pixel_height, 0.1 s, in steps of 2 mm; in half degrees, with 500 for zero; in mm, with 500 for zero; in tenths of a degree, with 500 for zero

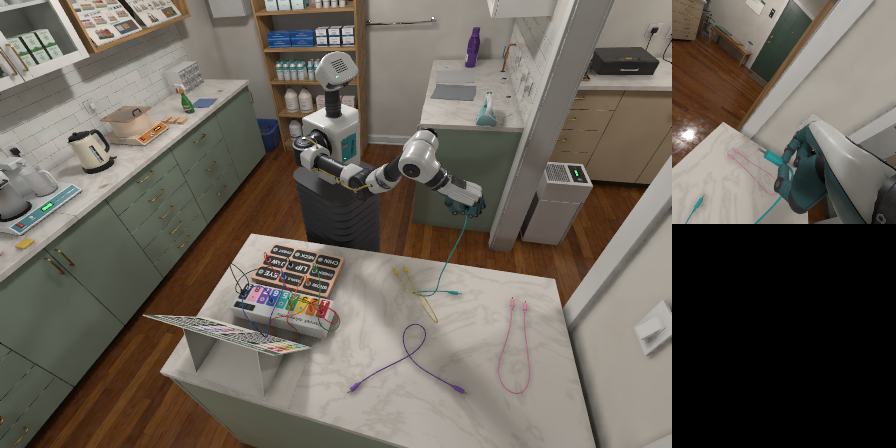R 300 599 644, 22 97 -7, 93 -23 -29, 0, tips 17 37 106, 19 53 108, 7 44 69, -10 41 62, -21 40 56. Base. Camera 1898, -6 68 73, 100 9 0

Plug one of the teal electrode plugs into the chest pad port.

R468197675491484490500t501505497i501495497m500500500r500500499l500500500 B500500500
